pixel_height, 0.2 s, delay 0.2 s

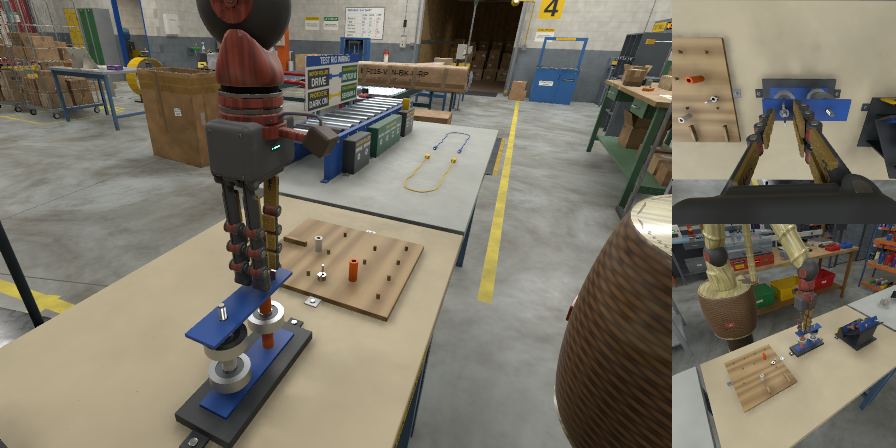R -85 251 381, -1 100 0, -38 0 -92, 30. Base. Camera 396, 1 45 89, 100 -3 0

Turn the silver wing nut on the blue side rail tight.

R262265142500500500479 B500500500
